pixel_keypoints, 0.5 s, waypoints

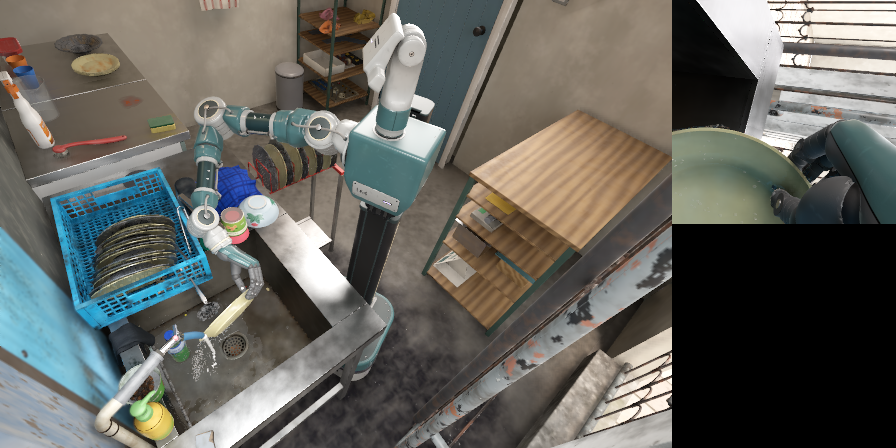R -243 188 938, 1 100 -1, 99 -1 13, 0, tips 16 51 121, 21 65 124, 4 60 124, -12 56 120, -28 62 109. Base. Camera 1251, 9 -66 -75

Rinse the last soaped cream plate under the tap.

R409524500405591480412591472t500516491i499485495m500494497r500500500 B500500500
